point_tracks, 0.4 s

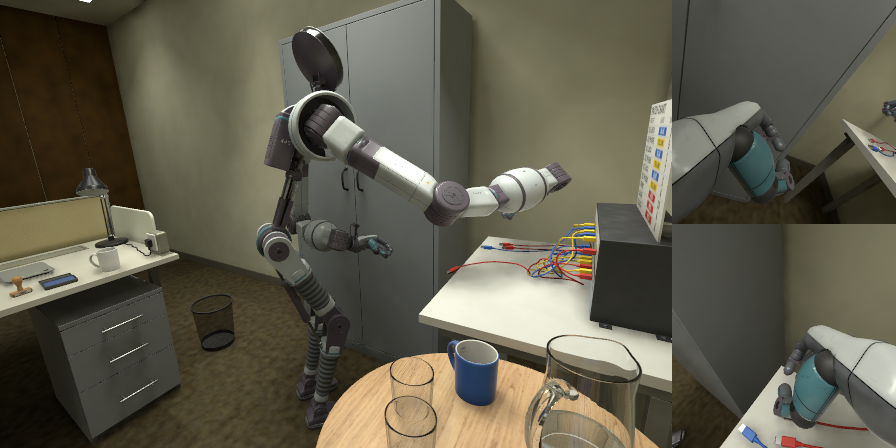R 693 -25 1365, -44 81 39, 35 -24 91, 7, tips 24 39 133, 26 78 135, 9 54 93. L 244 130 1449, 85 49 -17, -32 24 -91, 5, tips 24 -40 133, 26 -77 135, 8 -54 93. Base. Camera 1251, -7 -97 -24
0: (522.3, 192.5, 1.319)
1: (503.4, 217.8, 1.353)
2: (502.7, 216.3, 1.377)
3: (0.024, 0.039, 0.133)
4: (0.026, 0.078, 0.135)
5: (0.009, 0.054, 0.093)
10: (366.9, 239.1, 1.469)
11: (390.3, 253.8, 1.437)
12: (391.2, 251.9, 1.460)
13: (0.024, -0.040, 0.133)
14: (0.026, -0.077, 0.135)
15: (0.008, -0.054, 0.093)
base: (0.000, 0.000, 0.000)

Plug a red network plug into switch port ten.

0: (525.2, 197.4, 1.306)
1: (502.9, 220.6, 1.350)
2: (502.9, 219.0, 1.373)
5: (0.009, 0.054, 0.092)
10: (366.9, 239.1, 1.469)
11: (390.2, 253.8, 1.437)
12: (391.2, 251.9, 1.460)
14: (0.026, -0.077, 0.136)
15: (0.008, -0.054, 0.092)
